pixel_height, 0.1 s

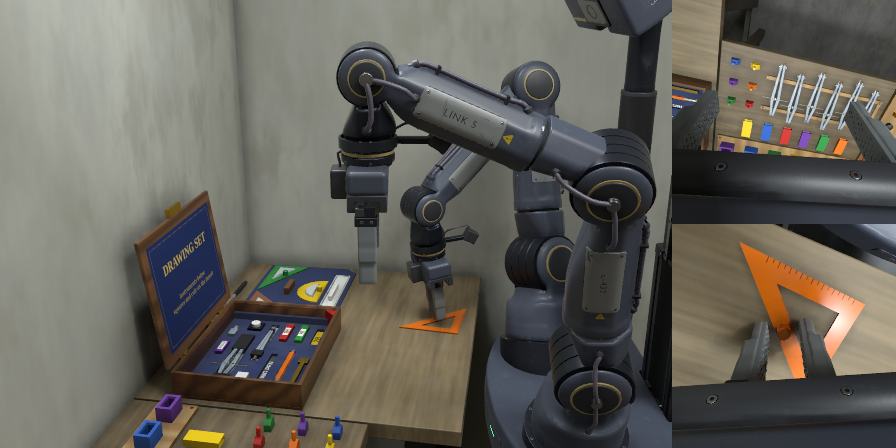R 185 673 1400, 14 99 3, 22 -1 -98, 26. L 33 351 891, 0 100 0, -8 0 -100, 110. Base. Camera 695, -1 33 94, 100 3 0

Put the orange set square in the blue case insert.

R436310019500500500500 L369254345 B500500500
